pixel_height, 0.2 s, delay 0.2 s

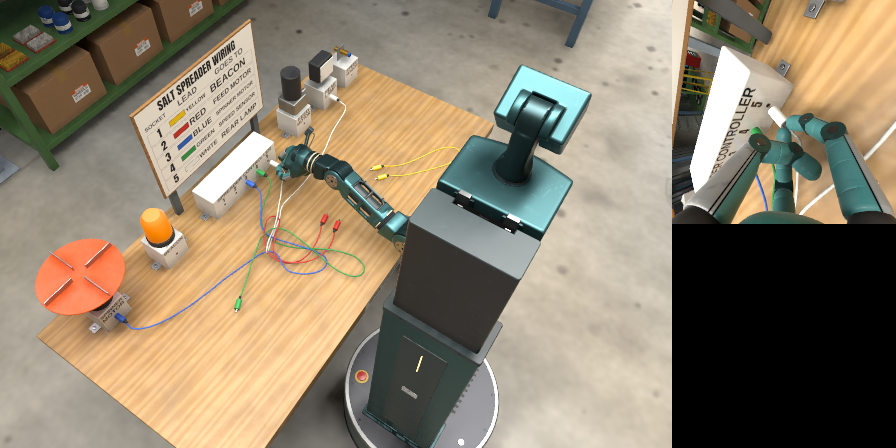R -167 1275 1084, -60 69 42, 56 73 -40, 17, tips 0 29 106, 11 6 152, -7 4 150. Base. Camera 1320, 0 83 56, 100 0 0

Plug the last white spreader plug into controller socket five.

R276163046500500500485t500500500i490496495m510494494 B500500500
